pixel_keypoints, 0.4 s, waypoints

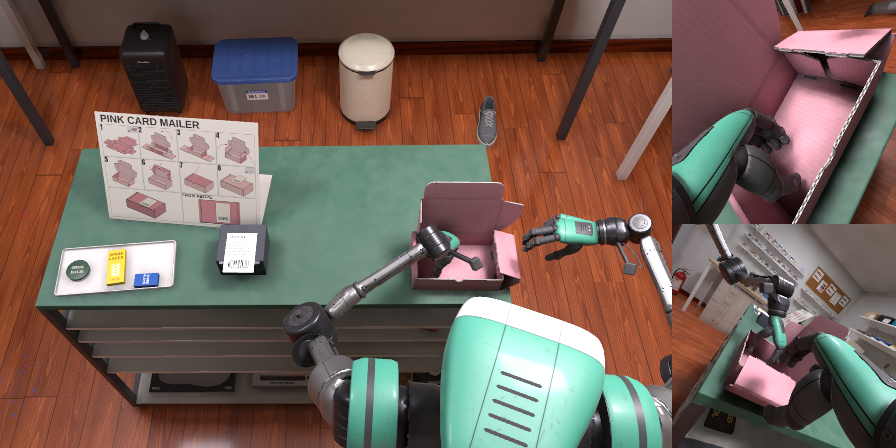R 485 64 1475, -55 42 72, -83 -38 -41, 63, tips 15 8 124, 23 85 125, 6 86 125, -10 40 66, -22 39 60. L 269 106 1564, -6 65 76, -51 64 -58, 42, tips 15 -19 124, 21 -75 125, 4 -75 125, -12 -76 121, -27 -78 109. Base. Camera 2237, -2 -55 -83

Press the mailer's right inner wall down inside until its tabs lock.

R742508500713549501687528499t500500500i500500500r500500499l500500500 L613523511597581509608554512t499500501m500499499r500500500l500500500 B500500500
